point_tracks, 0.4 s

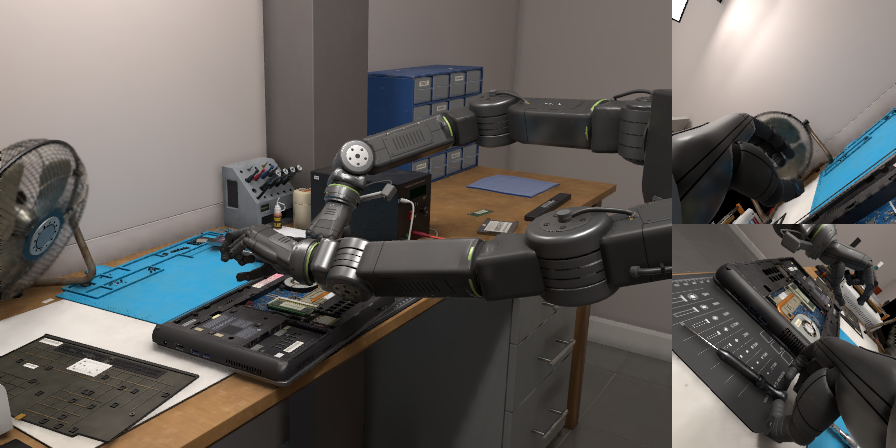R -4 81 1283, 0 96 28, -48 24 -84, 13, tips 14 21 90, 14 58 91, 5 36 62, -9 34 54, -18 33 49. L -149 62 1083, -74 48 47, 52 85 -4, 23, tips 13 -22 105, 20 -57 106, 5 -57 105, -8 -34 55, -18 -33 50. Camera 450, 0 -96 -28
0: (332.5, 203.2, 1.250)
1: (337.2, 265.9, 1.298)
2: (328.0, 271.5, 1.269)
3: (0.014, 0.021, 0.090)
4: (0.014, 0.058, 0.091)
5: (0.005, 0.036, 0.062)
6: (-0.009, 0.034, 0.054)
7: (-0.018, 0.033, 0.049)
10: (292.6, 225.9, 1.026)
11: (242.9, 276.4, 1.082)
12: (228.1, 252.0, 1.084)
13: (0.013, -0.022, 0.105)
14: (0.020, -0.057, 0.106)
15: (0.005, -0.057, 0.105)
16: (-0.008, -0.034, 0.055)
17: (-0.018, -0.033, 0.050)

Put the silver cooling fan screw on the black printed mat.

0: (333.0, 185.4, 1.241)
1: (337.7, 249.1, 1.289)
2: (328.5, 254.4, 1.260)
5: (0.005, 0.036, 0.063)
6: (-0.008, 0.033, 0.055)
10: (292.6, 226.0, 1.026)
11: (243.0, 276.5, 1.082)
12: (228.0, 251.9, 1.084)
15: (0.005, -0.056, 0.105)
16: (-0.008, -0.035, 0.055)
